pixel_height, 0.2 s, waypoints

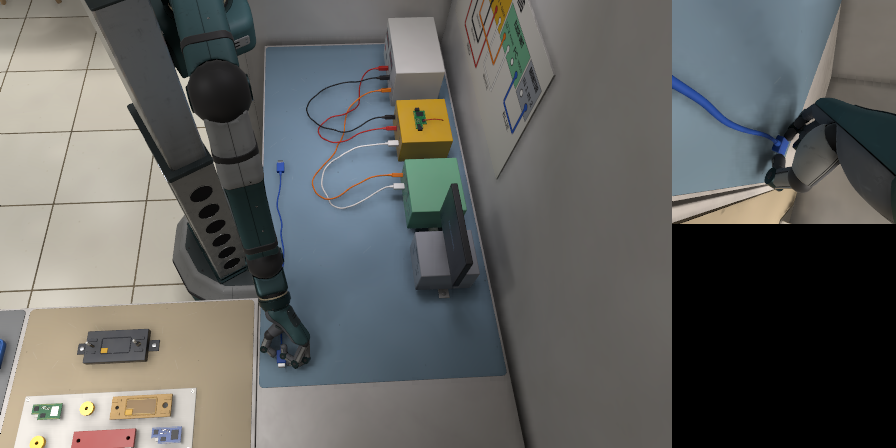R -106 1073 229, -39 67 -63, 89 12 -43, 14, tips 17 27 107, 17 67 108, 6 44 74. Base. Camera 1076, 1 88 47, 100 -1 0

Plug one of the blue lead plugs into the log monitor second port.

R277361001501500500495t500502500i500496500m500500499 B500500500
